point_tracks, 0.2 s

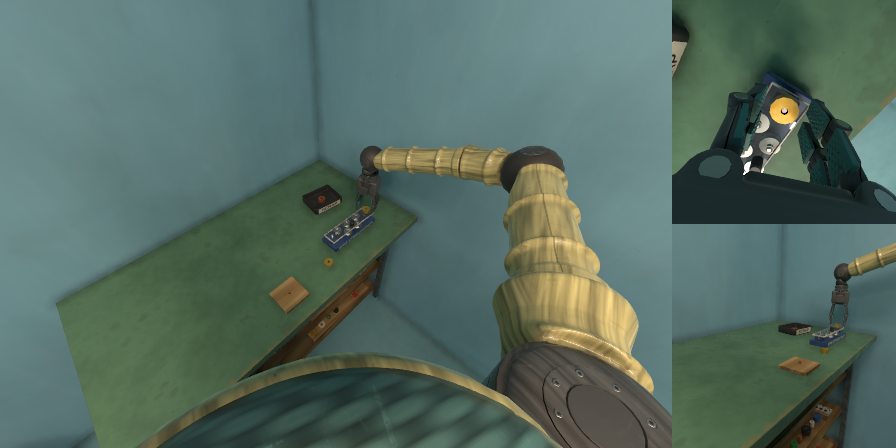R 128 -77 1112, 0 68 73, 86 38 -35, 48. Base. Camera 844, 0 -68 -73
0: (368.1, 181.9, 1.024)
1: (358.2, 201.8, 1.124)
2: (372.8, 207.5, 1.100)
base: (0.000, 0.000, 0.000)

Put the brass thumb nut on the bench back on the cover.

0: (368.1, 178.5, 1.007)
1: (357.0, 198.9, 1.107)
2: (373.9, 204.9, 1.083)
